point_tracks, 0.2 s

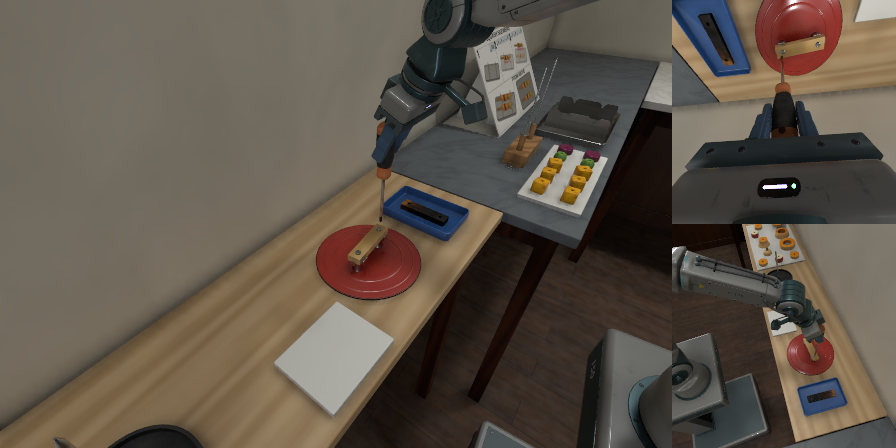R 86 -126 597, -28 56 78, -65 49 -58, 33. Base. Camera 507, -2 -78 -63
0: (418.7, 87.6, 0.503)
1: (394.5, 142.8, 0.612)
2: (376.7, 154.2, 0.582)
base: (0.000, 0.000, 0.000)

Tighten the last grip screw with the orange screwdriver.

0: (418.4, 87.3, 0.502)
1: (388.9, 146.1, 0.602)
2: (382.1, 150.5, 0.590)
base: (0.000, 0.000, 0.001)
